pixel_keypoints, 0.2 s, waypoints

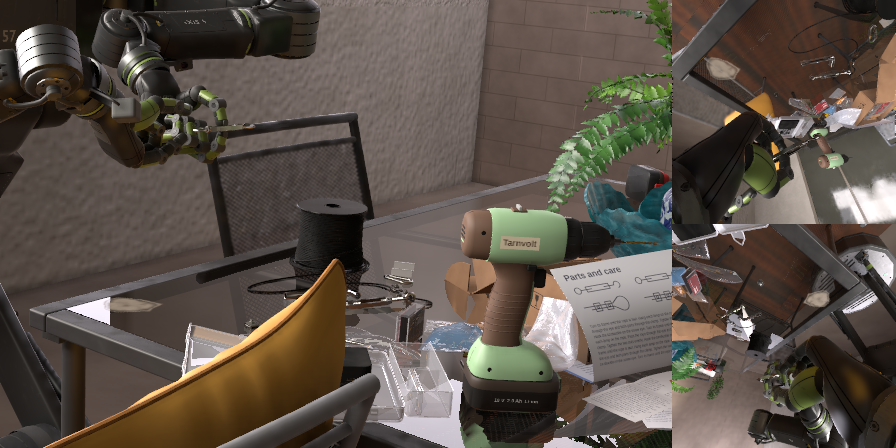R -193 -122 1388, 64 -23 73, -20 87 45, 12, tips 15 28 124, 16 66 125, 6 43 74, -10 40 66, -21 39 60. L -142 -120 1452, 81 16 -56, 11 -99 -12, 0, tips 17 -36 107, 19 -53 108, 6 -45 62, -10 -43 56, -22 -41 51. Camera 481, 7 -97 -24

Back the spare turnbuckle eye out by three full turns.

R268378500346336501343367499t500500500i500500500m500500500r500500500l500500500 L324346500391346500390374500t500488493i503512492m500500500r500500500l501500500
